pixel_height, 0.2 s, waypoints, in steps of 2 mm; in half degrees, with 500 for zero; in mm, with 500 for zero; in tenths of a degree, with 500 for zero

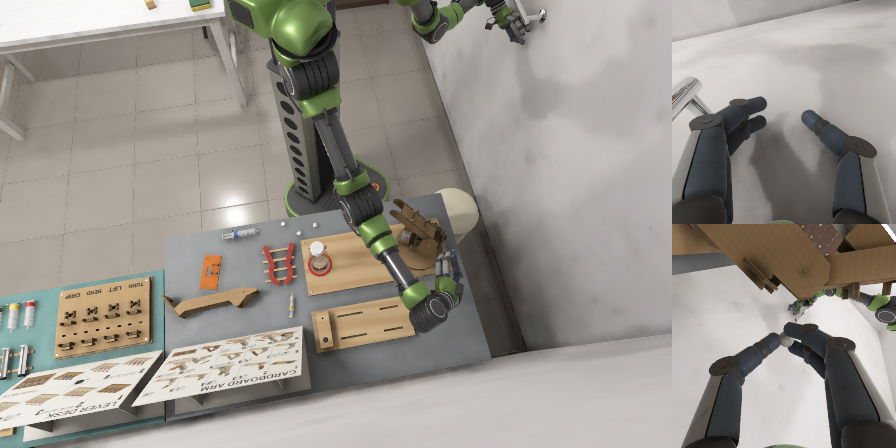R 328 1098 327, 26 25 93, -68 -64 36, 4, tips 0 -12 145, 12 8 146, -12 11 147. L 704 1116 1217, 45 -3 -89, 24 97 9, 38, tips 0 28 146, 12 -27 147, -12 -27 147. Base. Camera 2096, -1 93 37, 100 1 0

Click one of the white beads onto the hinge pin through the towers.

R438258489513505499496t500509496i500493497m500493498 L519045486496510509491t500494500i500505500m500505500 B500500500
